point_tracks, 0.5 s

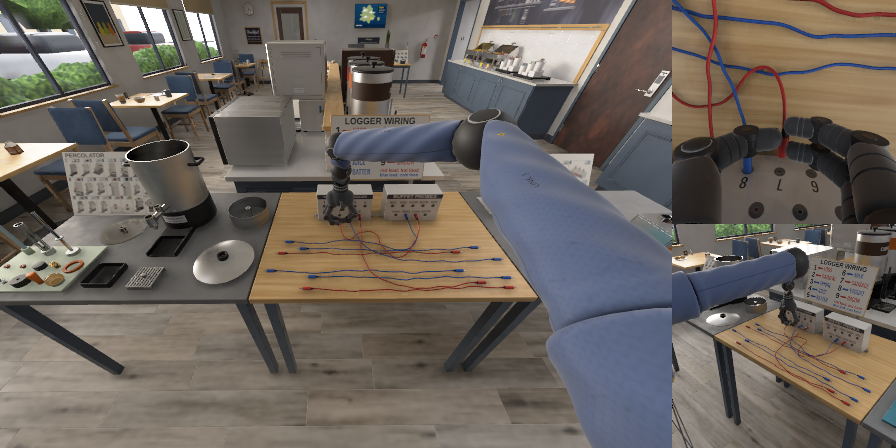R 17 -8 1034, 0 73 68, -100 1 -2, 2, tips 0 -14 159, 15 9 160, -15 13 161. Base. Camera 710, 0 -77 -64
0: (339.2, 199.5, 0.952)
1: (341.3, 221.1, 1.035)
2: (336.3, 221.2, 1.034)
3: (0.000, -0.014, 0.159)
4: (0.015, 0.009, 0.160)
5: (-0.015, 0.013, 0.161)
base: (0.000, 0.000, 0.000)

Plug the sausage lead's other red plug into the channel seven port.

0: (339.0, 200.2, 0.976)
1: (340.9, 221.2, 1.058)
2: (336.5, 221.3, 1.058)
3: (0.000, 0.002, 0.148)
4: (0.015, -0.002, 0.152)
5: (-0.015, -0.001, 0.152)
base: (0.000, 0.000, -0.001)
